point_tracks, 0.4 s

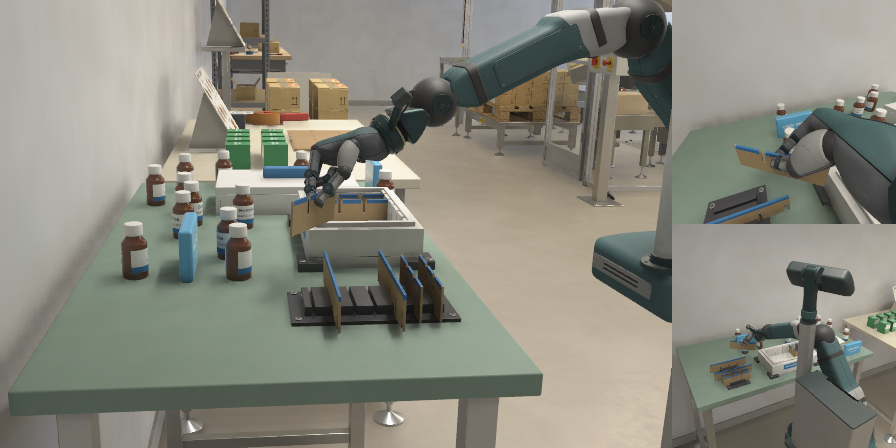R -29 -39 1138, -36 84 -42, -88 -15 45, 0, tips 15 40 124, 16 53 126, 7 45 64. Base. Camera 393, 2 -97 -26
0: (343.9, 132.2, 1.188)
1: (321.1, 197.2, 1.134)
2: (309.4, 195.3, 1.143)
3: (0.015, 0.040, 0.124)
4: (0.016, 0.053, 0.126)
5: (0.007, 0.045, 0.064)
base: (0.000, 0.000, 0.000)

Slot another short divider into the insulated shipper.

0: (343.4, 132.3, 1.189)
1: (320.8, 197.2, 1.135)
2: (309.0, 195.3, 1.144)
3: (0.016, 0.047, 0.122)
4: (0.018, 0.046, 0.123)
base: (-0.122, 0.015, -0.257)
